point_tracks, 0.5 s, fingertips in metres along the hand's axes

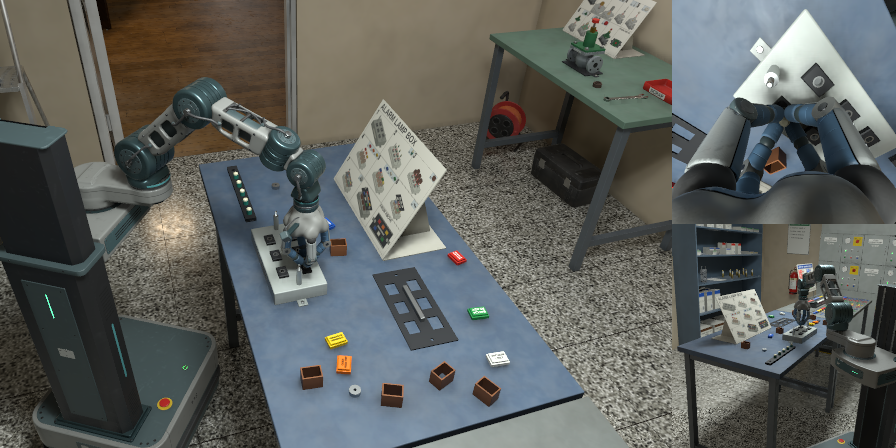R -75 85 1498, -3 80 60, -31 -58 75, 9, tips 0 -13 156, 14 0 156, 0 15 157, -14 0 156. Base. Camera 1045, 3 -80 -60
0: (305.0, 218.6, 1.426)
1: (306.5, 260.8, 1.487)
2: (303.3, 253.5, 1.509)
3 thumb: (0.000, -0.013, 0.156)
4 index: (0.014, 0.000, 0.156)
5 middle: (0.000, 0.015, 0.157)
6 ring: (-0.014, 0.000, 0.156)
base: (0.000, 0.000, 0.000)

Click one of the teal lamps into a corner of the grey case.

0: (304.3, 219.7, 1.426)
1: (305.2, 260.6, 1.490)
2: (303.0, 255.7, 1.505)
3 thumb: (0.000, 0.000, 0.150)
4 index: (-0.003, 0.000, 0.146)
5 middle: (0.002, -0.006, 0.145)
6 ring: (0.004, 0.000, 0.146)
